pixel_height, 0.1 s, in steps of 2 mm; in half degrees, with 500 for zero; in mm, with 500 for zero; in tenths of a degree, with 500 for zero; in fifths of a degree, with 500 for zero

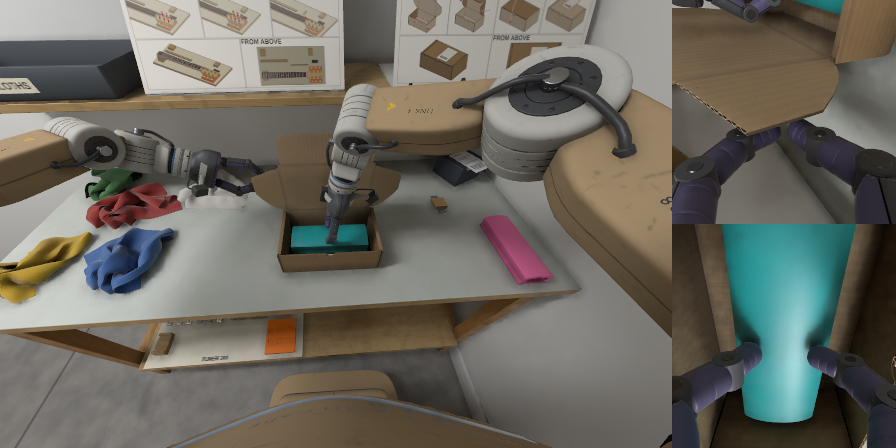R -18 441 361, -21 98 -1, 5 0 -100, 30, tips 0 -23 146, 0 24 146. L -188 353 445, 83 50 25, -48 87 -15, 4, tips 0 10 146, 0 -10 147. Base. Head -3 49. Camera 1312, 0 75 66, 100 0 0

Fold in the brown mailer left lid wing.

R328231433500500500489t500505499i500492498 L260181480t500501499i500500500 B500500500
